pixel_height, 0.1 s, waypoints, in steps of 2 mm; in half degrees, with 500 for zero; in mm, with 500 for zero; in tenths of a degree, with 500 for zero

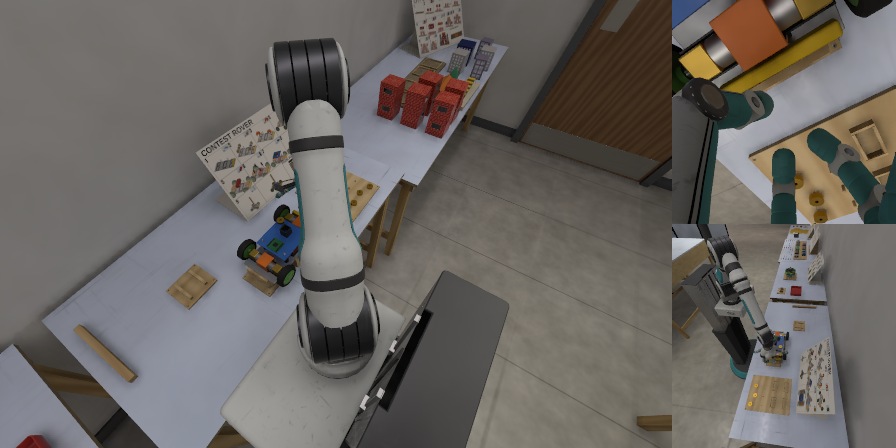R -83 758 636, 0 100 -1, 48 1 88, 35, tips 0 -26 147, 113 -36 129, 15 21 147, -15 21 147, -110 -35 132. Base. Camera 1735, 0 81 59, 100 0 0

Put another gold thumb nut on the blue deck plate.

R325198485501473500501t500501500i500500501m500500500r500500500l497499497 B500500500
